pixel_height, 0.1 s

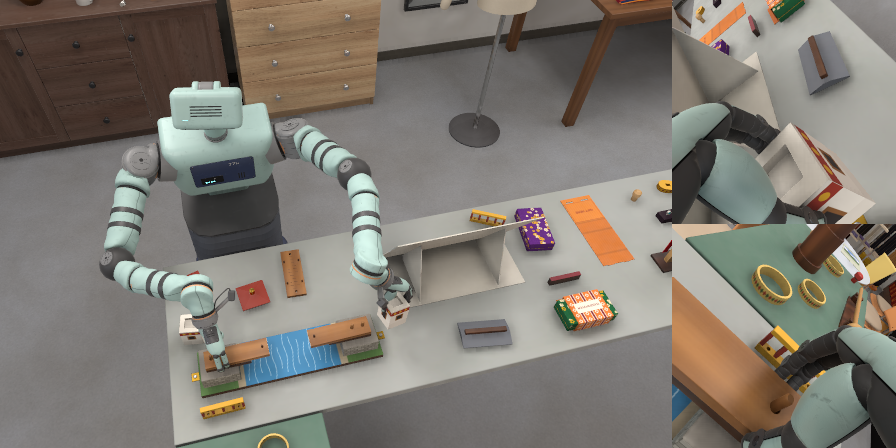R -289 1360 659, 6 100 2, 27 0 -96, 45, tips 13 9 105, 18 66 106, 3 66 105. L 159 1278 766, -8 98 -16, -88 -14 -45, 51, tips 12 -8 104, 18 -71 106, 4 -71 105. Base. Camera 1445, 0 78 63, 100 0 0

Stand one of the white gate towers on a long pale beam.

R222355086500500500486t500501500i500499500m500499500 L391301189502503499485t501477496i500515498m500510498 B500500500
